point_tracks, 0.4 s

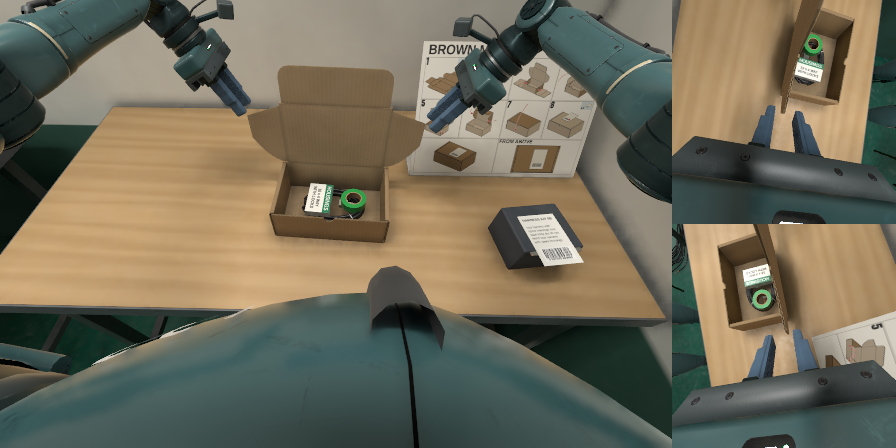R 194 -202 598, -55 47 69, 8 -80 60, 26. L -187 -237 609, 48 56 67, -8 79 -61, 25. Base. Head 9 54. Camera 578, 0 -59 -81
0: (490.3, 68.3, 0.514)
1: (436.3, 126.1, 0.584)
2: (433.6, 112.1, 0.611)
10: (192.1, 45.2, 0.528)
11: (237.1, 109.5, 0.595)
12: (243.2, 96.7, 0.623)
base: (0.000, 0.000, 0.000)
head: (0.162, 0.944)

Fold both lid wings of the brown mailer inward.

0: (473.5, 83.3, 0.540)
1: (423.8, 137.0, 0.610)
2: (421.7, 123.0, 0.637)
10: (204.4, 66.8, 0.555)
11: (246.1, 126.0, 0.622)
12: (251.6, 113.1, 0.650)
